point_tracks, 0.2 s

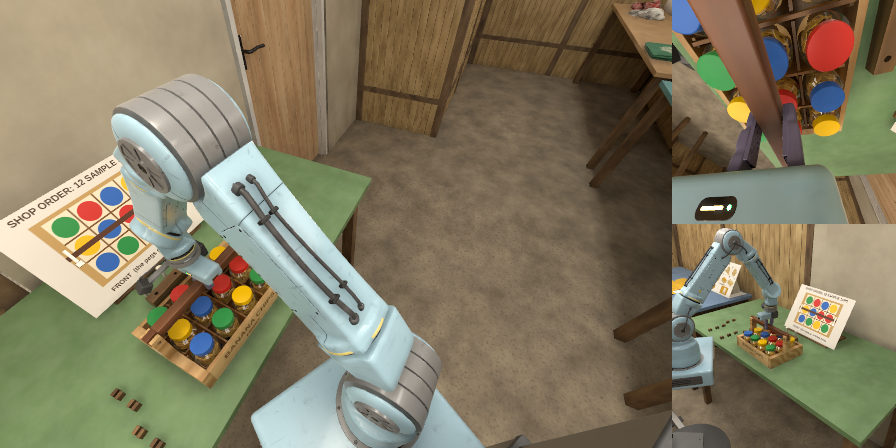R -319 129 697, 3 68 73, -89 -33 33, 23. Base. Camera 752, 0 -67 -75
0: (177.5, 246.3, 0.609)
1: (205.6, 281.7, 0.690)
2: (192.0, 274.5, 0.704)
base: (0.000, 0.000, 0.000)

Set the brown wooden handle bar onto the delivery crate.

0: (180.6, 249.1, 0.614)
1: (205.5, 282.9, 0.698)
2: (194.6, 277.0, 0.709)
